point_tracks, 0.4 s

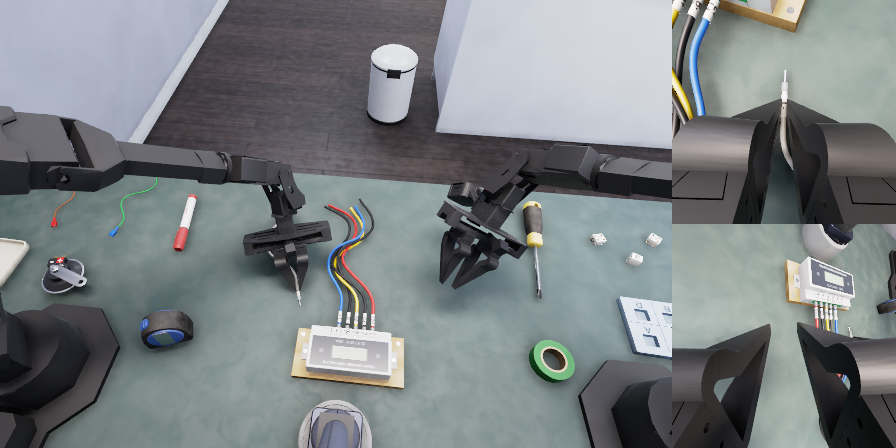R 181 86 598, -48 83 28, -86 -37 -35, 24. L -72 109 685, 14 94 33, -98 17 -9, 4. Camera 627, 1 -60 -80
0: (494.3, 213.4, 0.564)
1: (459.7, 281.5, 0.605)
2: (438.8, 272.5, 0.590)
10: (283.7, 220.8, 0.646)
11: (289.0, 284.0, 0.684)
12: (302.3, 281.5, 0.686)

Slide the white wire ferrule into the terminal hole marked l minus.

0: (494.4, 213.4, 0.564)
1: (459.7, 281.5, 0.605)
2: (438.8, 272.5, 0.590)
10: (283.5, 212.2, 0.626)
11: (292.2, 277.5, 0.663)
12: (303.4, 275.5, 0.663)
